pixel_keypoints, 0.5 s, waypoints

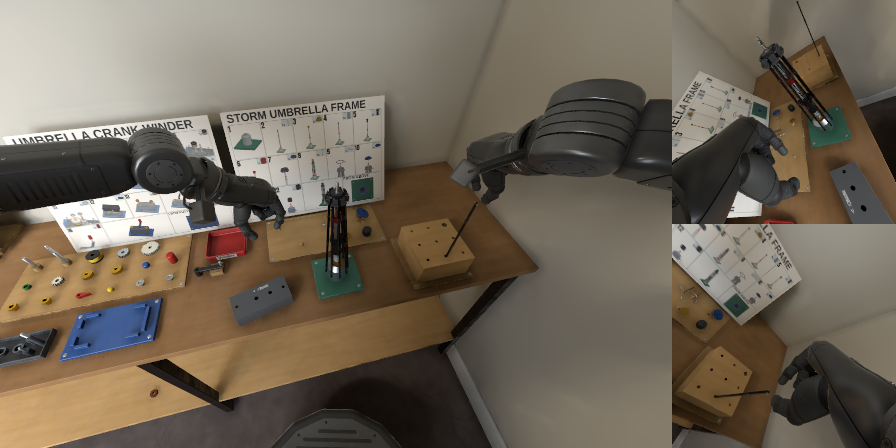R 255 -58 475, 29 54 79, -18 -78 60, 7, tips 15 31 124, 15 62 126, 6 44 74, -10 41 66, -21 39 59. L -141 10 543, 1 67 74, -83 42 -37, 20, tips 15 -22 124, 15 -71 125, 6 -44 75, -10 -41 66, -21 -39 59. Base. Head 1 44. Camera 593, 0 -67 -74

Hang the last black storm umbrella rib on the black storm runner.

R642404586637479572632467564t500500500i500501500m500500500r500500500l501499499 L415436500420511502437501498t500501500i500500500m500501500r500500500l500500500 B500500500 E499500
